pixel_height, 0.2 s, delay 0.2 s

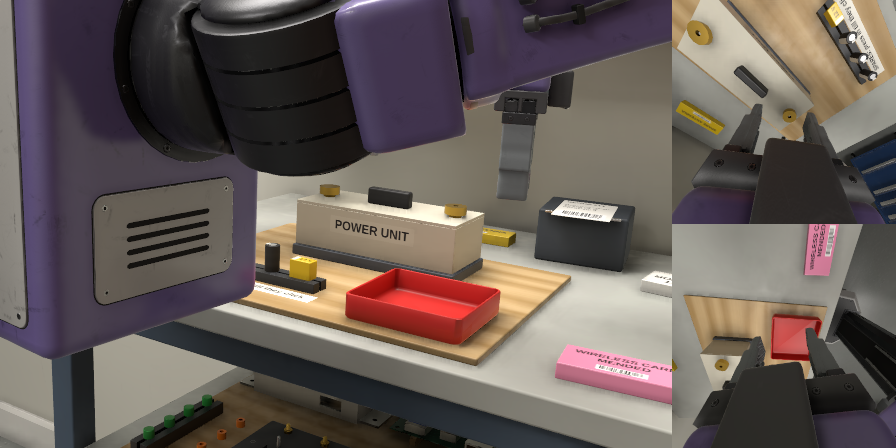R 187 130 772, 0 100 -1, -26 -1 -96, 60. L 20 130 1006, 0 100 0, -100 0 -9, 60. Base. Camera 288, 1 23 97, 100 -5 0

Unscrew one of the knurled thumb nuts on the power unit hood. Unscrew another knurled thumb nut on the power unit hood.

R472168152501559500500 L330146151500589500500 B500500500
